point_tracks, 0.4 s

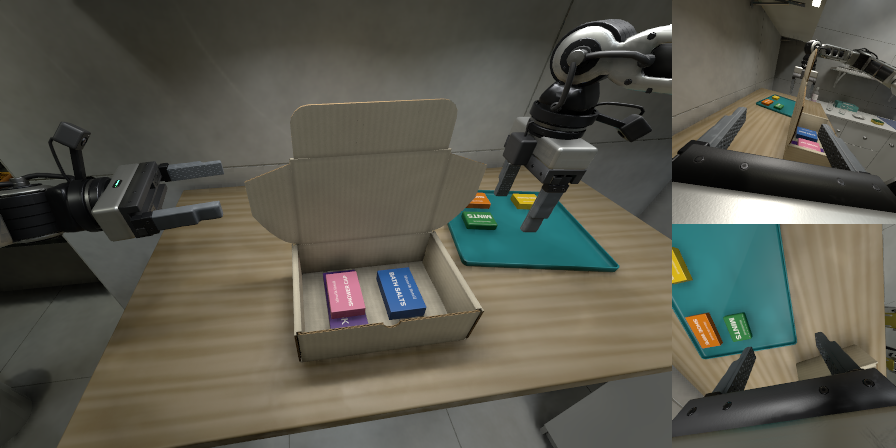R 285 -30 450, 0 77 64, -1 64 -77, 84. L -169 -51 391, 96 -18 22, 28 62 -74, 100. Base. Head -4 40. Camera 1279, 0 -77 -64
0: (552.0, 130.3, 0.374)
1: (500.5, 186.7, 0.490)
2: (532.0, 225.4, 0.410)
10: (113.8, 200.4, 0.365)
11: (210.2, 211.9, 0.347)
12: (213.6, 165.9, 0.435)
base: (0.000, 0.000, 0.000)
head: (-0.071, 0.697)

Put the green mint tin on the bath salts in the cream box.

0: (516.8, 127.2, 0.466)
1: (481.8, 175.0, 0.583)
2: (502.0, 204.9, 0.504)
10: (113.9, 200.4, 0.365)
11: (210.2, 211.9, 0.347)
12: (213.6, 165.9, 0.435)
head: (-0.068, 0.697)
